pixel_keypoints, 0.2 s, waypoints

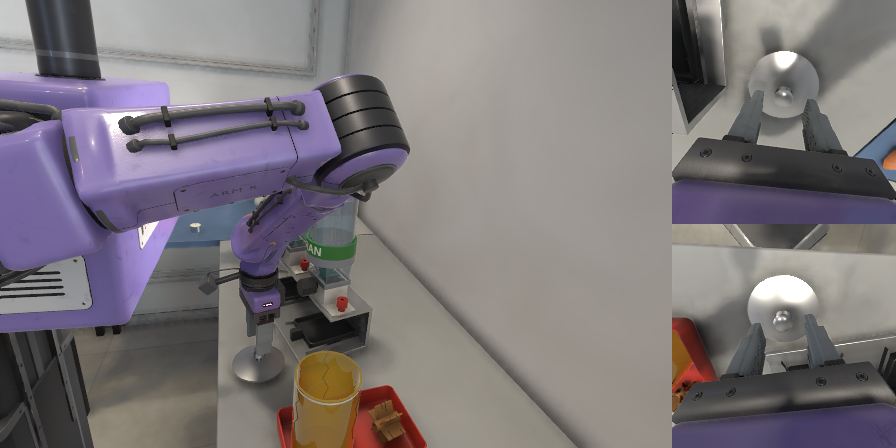R -150 222 699, -8 93 36, -49 -35 80, 48. L -149 64 1105, -8 93 36, -48 -35 80, 48. Base. Camera 538, 8 -93 -36

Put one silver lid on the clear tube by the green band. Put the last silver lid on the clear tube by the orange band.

R423597506427692505417660505 L452481504447528503455542504 B500500500
